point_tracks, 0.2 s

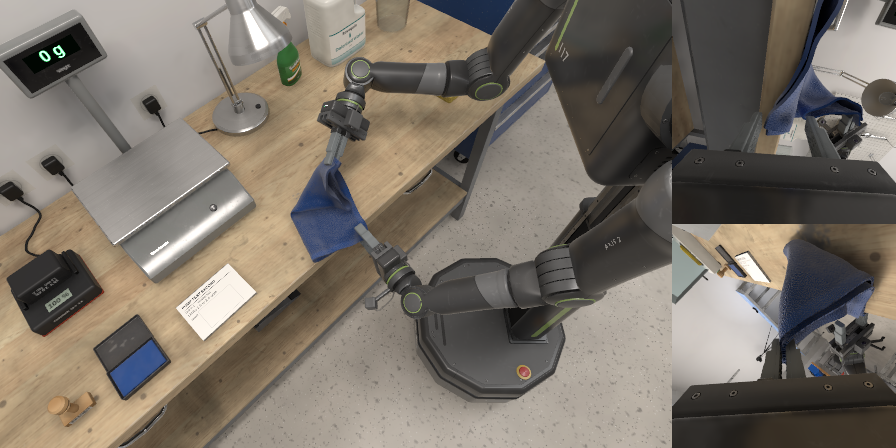R -10 -141 903, -30 95 -10, 76 30 58, 5. L 64 28 965, -56 -66 50, -21 -48 -85, 54. Camera 1743, -8 -51 -85
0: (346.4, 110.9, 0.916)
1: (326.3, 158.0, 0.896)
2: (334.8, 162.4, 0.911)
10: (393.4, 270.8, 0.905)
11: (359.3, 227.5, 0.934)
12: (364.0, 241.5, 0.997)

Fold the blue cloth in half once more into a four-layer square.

0: (346.5, 110.9, 0.916)
1: (326.5, 158.1, 0.896)
2: (334.8, 162.3, 0.910)
10: (400.0, 276.3, 0.898)
11: (363.4, 234.1, 0.925)
12: (369.9, 246.0, 0.990)
